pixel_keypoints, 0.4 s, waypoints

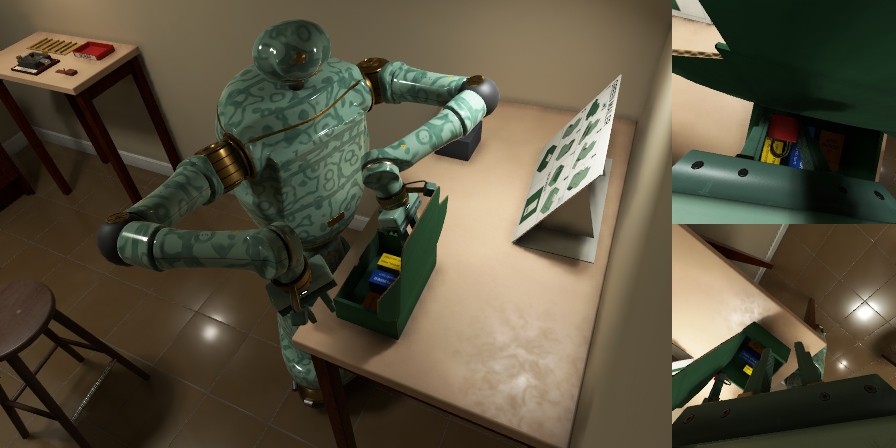R -29 162 950, 33 58 74, -86 50 -1, 30. L 183 43 1166, 44 76 48, -47 65 -59, 40. Base. Camera 983, -12 -71 -69

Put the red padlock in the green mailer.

R459579501495616501472637501 L559485523574555524583532519 B500500500
